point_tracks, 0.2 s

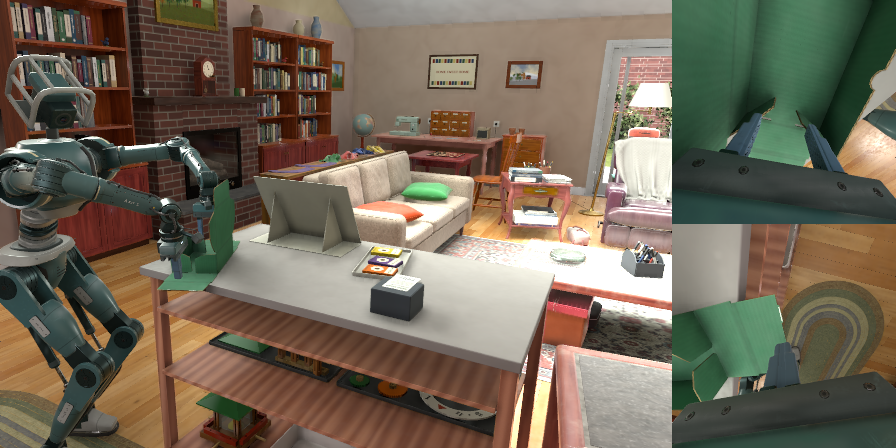R -479 153 1531, 0 92 40, -4 40 -91, 0. L -463 42 1872, -1 97 26, -100 -1 3, 61. Base. Camera 608, 2 -97 -26
0: (171.9, 237.7, 1.483)
1: (178.2, 271.8, 1.540)
2: (176.1, 275.0, 1.522)
10: (208.3, 202.7, 1.840)
11: (199.4, 234.1, 1.873)
12: (221.1, 234.4, 1.871)
base: (0.000, 0.000, 0.000)

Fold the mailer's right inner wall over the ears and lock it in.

0: (169.0, 251.4, 1.460)
1: (176.7, 283.3, 1.526)
2: (174.6, 287.3, 1.509)
10: (209.0, 206.7, 1.847)
11: (199.3, 237.6, 1.880)
12: (221.3, 238.4, 1.879)
